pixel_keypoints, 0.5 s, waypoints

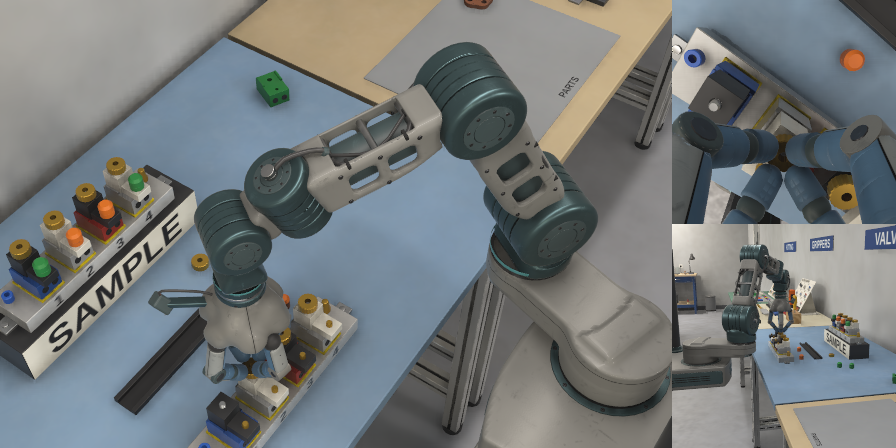R -109 176 1202, 1 64 77, 68 -56 46, 14, tips 0 -19 154, 15 0 154, 0 14 152, -15 0 154. Base. Camera 1149, 0 -64 -77

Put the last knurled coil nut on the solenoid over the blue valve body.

R405611495396712490428671500t500490502i507500502m500512504r493500502 B500500500
